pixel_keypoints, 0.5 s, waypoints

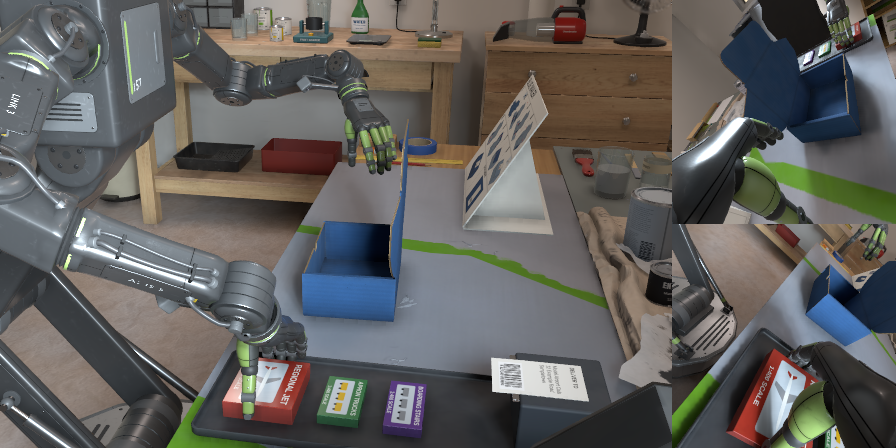R -102 220 984, -1 92 39, 18 -38 91, 96, tips 15 -18 121, 21 107 123, 4 106 124, -12 106 121, -28 103 103. L 56 -123 1469, 6 97 23, -37 -19 91, 96, tips 15 12 123, 21 -106 124, 4 -107 125, -13 -107 121, -28 -104 102. Base. Camera 1324, 0 -92 -38

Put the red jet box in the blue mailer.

R423621500415771503436702497t501526504i500484504m500493501r500495501l501499501 L523323499515406499538415499t500500500i500500500m500500500r500500500l500499500 B500500500
